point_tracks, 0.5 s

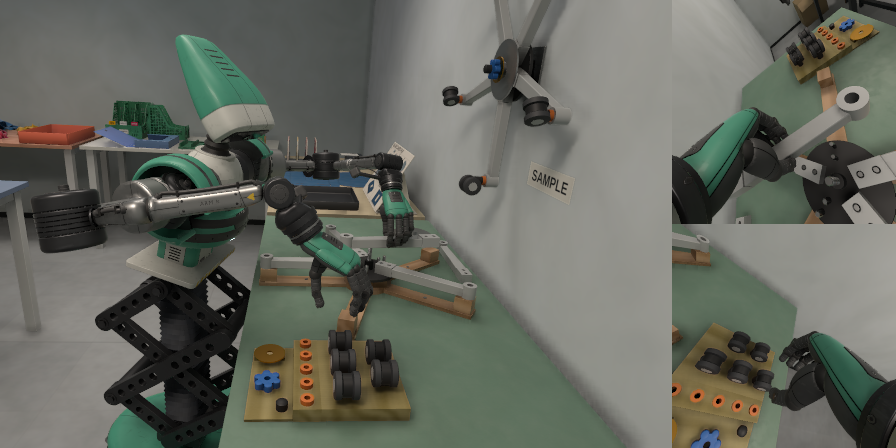R 3 137 816, -5 95 31, 100 7 -5, 44, tips 15 17 124, 21 76 126, 4 76 125, -13 77 122, -27 79 109. L 145 44 1276, -6 95 32, -21 -32 92, 25, tips 14 -27 125, 21 -67 125, 4 -67 125, -13 -67 121, -28 -66 109. Base. Camera 590, 6 -95 -31
0: (340.2, 236.6, 0.779)
1: (318.3, 299.3, 0.818)
2: (354.7, 302.3, 0.815)
3: (0.015, 0.017, 0.124)
4: (0.021, 0.076, 0.126)
5: (0.004, 0.076, 0.125)
6: (-0.013, 0.077, 0.122)
7: (-0.027, 0.079, 0.109)
10: (391.9, 197.0, 1.238)
11: (385.1, 236.3, 1.297)
12: (390.2, 242.1, 1.255)
13: (0.014, -0.027, 0.125)
14: (0.021, -0.067, 0.125)
15: (0.004, -0.067, 0.125)
16: (-0.013, -0.067, 0.121)
17: (-0.028, -0.066, 0.109)
base: (0.000, 0.000, 0.000)

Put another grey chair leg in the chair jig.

0: (340.2, 236.7, 0.779)
1: (318.2, 299.4, 0.818)
2: (354.7, 302.4, 0.814)
10: (382.5, 205.9, 1.202)
11: (374.9, 247.2, 1.251)
12: (382.0, 250.9, 1.228)
13: (0.013, -0.048, 0.118)
14: (0.020, -0.055, 0.122)
15: (0.004, -0.062, 0.123)
16: (-0.013, -0.064, 0.121)
17: (-0.027, -0.065, 0.109)
